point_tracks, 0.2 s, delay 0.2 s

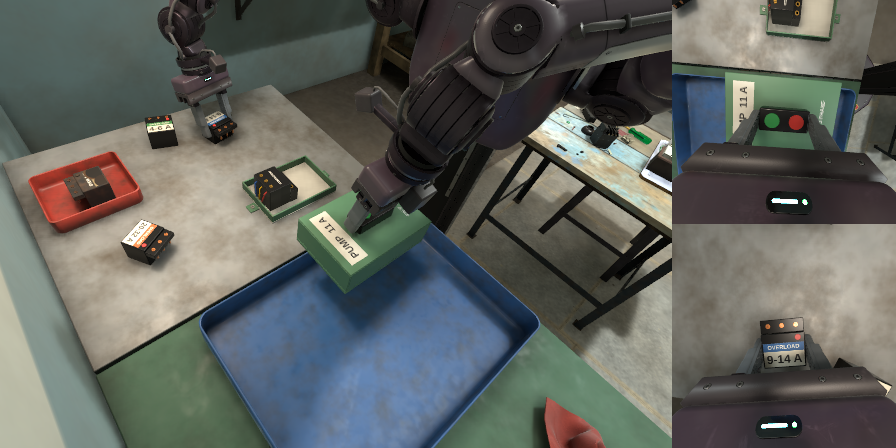R -267 -222 841, 12 76 64, -60 57 -56, 54. L 53 -17 543, -28 45 85, 76 -43 48, 68. Base. Camera 1371, 13 -63 -77
0: (197.5, 70.2, 0.764)
1: (228.8, 117.9, 0.862)
2: (203.2, 131.6, 0.820)
10: (408.3, 162.8, 0.442)
11: (391.9, 199.0, 0.565)
12: (348.8, 224.1, 0.522)
base: (0.000, 0.000, 0.000)

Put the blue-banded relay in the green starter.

0: (195.9, 57.5, 0.744)
1: (226.5, 108.9, 0.838)
2: (203.5, 120.4, 0.803)
10: (408.4, 162.4, 0.441)
11: (389.7, 200.1, 0.562)
12: (351.4, 222.2, 0.524)
